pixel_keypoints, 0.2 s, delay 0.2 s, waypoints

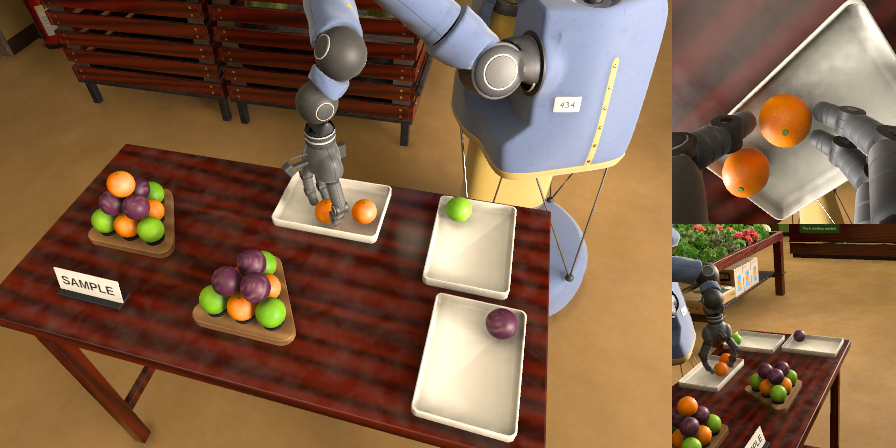R -19 -39 1104, 6 68 73, -46 -63 63, 54, tips 0 -39 177, 15 37 178, -15 37 178. Base. Camera 833, -6 -68 -73

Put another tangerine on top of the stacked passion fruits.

R486410503496485508485463498t500505500i500495500m500495500 B500501500
